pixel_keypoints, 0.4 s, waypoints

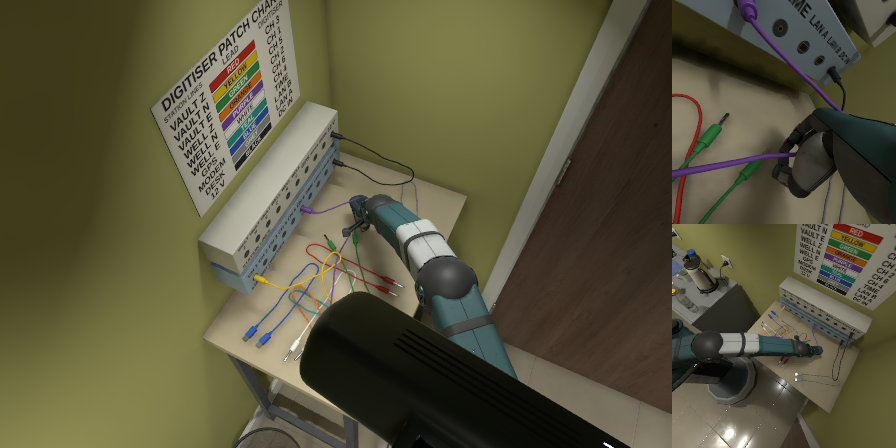R 66 2 1365, 5 57 82, -30 -78 55, 0, tips 18 40 106, 19 50 107, 6 45 63. Base. Camera 2004, -4 -57 -82

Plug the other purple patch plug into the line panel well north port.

R515458463517504466514494466t501508495i502492495m500500500 B500500500
